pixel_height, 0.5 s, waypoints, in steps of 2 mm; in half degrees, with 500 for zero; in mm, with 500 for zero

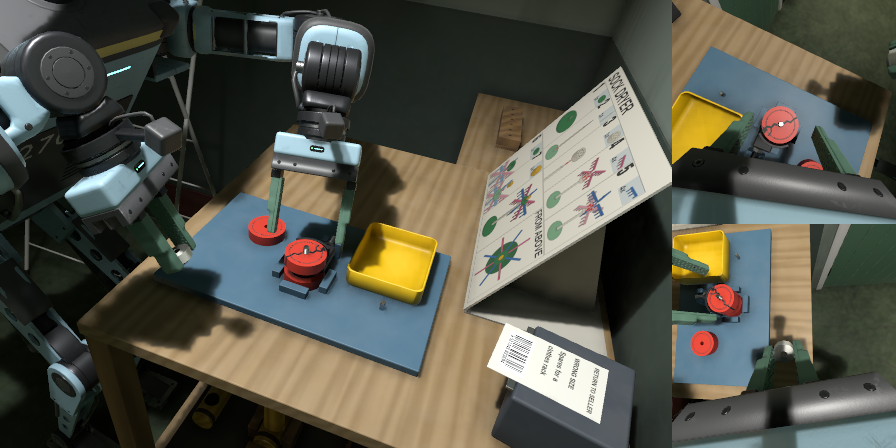R -145 356 408, 45 89 -5, -15 1 -99, 26. L -2 385 508, -8 86 -51, -99 -1 14, 81. Camera 1317, 6 59 80, 100 -10 0

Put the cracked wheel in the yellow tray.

R176251481500500500474 L306245454500500500489
